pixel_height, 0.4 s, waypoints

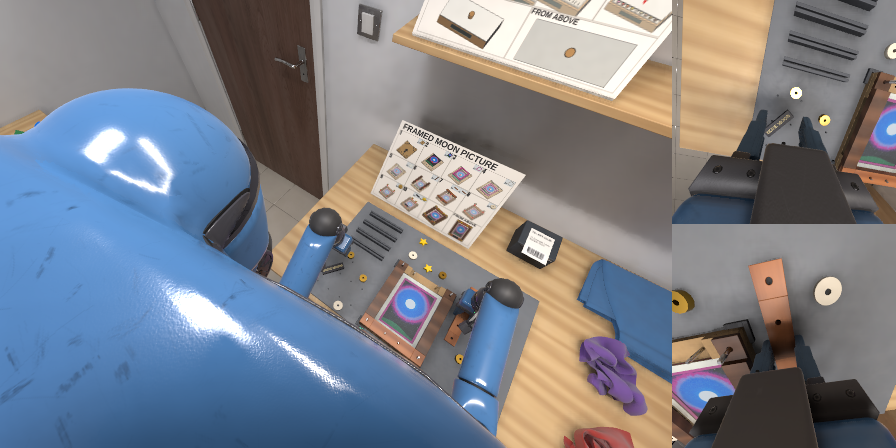R 393 833 172, 1 100 0, 79 0 -61, 31. L 9 739 355, 15 97 19, 84 -2 -55, 47. Base. Camera 862, 0 86 51, 100 0 0

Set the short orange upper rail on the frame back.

R466306079500477500469 L338267103492503507500 B500500500
